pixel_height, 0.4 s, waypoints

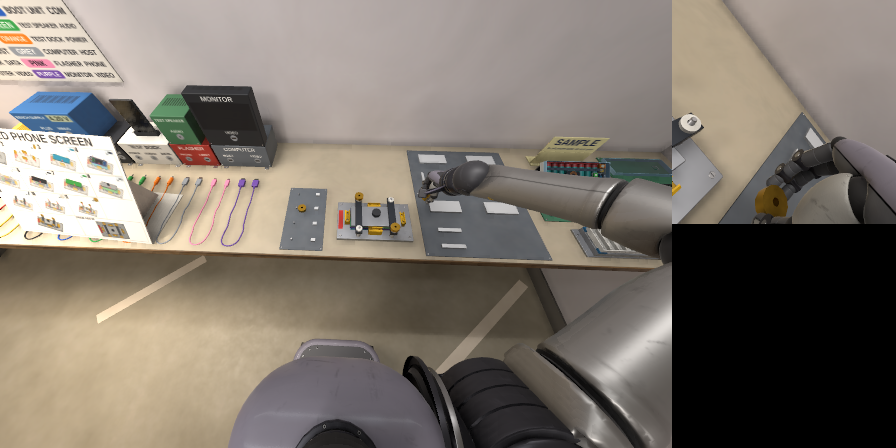R 266 512 417, 0 100 0, 3 0 100, 20, tips 13 22 104, 20 55 106, 5 55 105, -8 36 47. Base. Head 2 58. Camera 598, 0 85 53, 100 0 0

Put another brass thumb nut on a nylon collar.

R394192078500484501485t501515495i499491498m500492497r500500500 B500500500
